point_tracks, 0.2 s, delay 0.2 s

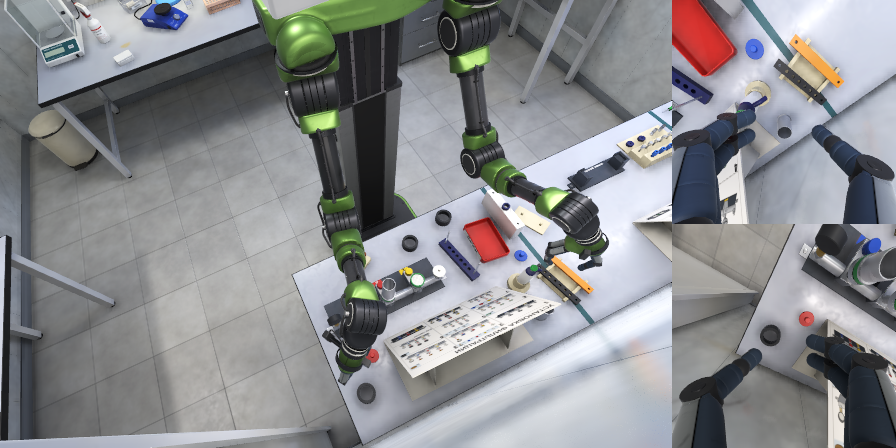R 51 359 950, 10 48 87, 52 -78 36, 48, tips 0 -33 145, 12 32 146, -12 32 146. L 647 108 1023, 12 51 85, 92 27 -29, 62, tips 0 40 145, 12 -39 146, -12 -39 146. Base. Camera 1218, -10 -48 -87
0: (351.5, 353.1, 0.846)
1: (347.9, 372.9, 0.938)
2: (360.9, 349.0, 0.963)
3: (0.000, -0.033, 0.145)
4: (0.012, 0.032, 0.146)
5: (-0.012, 0.032, 0.146)
10: (585.5, 241.3, 0.921)
11: (581.7, 265.9, 1.011)
12: (549.7, 257.2, 1.035)
13: (0.000, 0.040, 0.145)
14: (0.012, -0.039, 0.146)
15: (-0.012, -0.039, 0.146)
base: (0.000, 0.000, 0.000)

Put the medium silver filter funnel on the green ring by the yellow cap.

0: (351.4, 353.1, 0.846)
1: (347.9, 372.9, 0.938)
2: (360.9, 349.0, 0.963)
5: (-0.012, 0.033, 0.146)
10: (576.7, 282.0, 0.941)
11: (571.6, 305.6, 1.029)
12: (542.9, 288.6, 1.060)
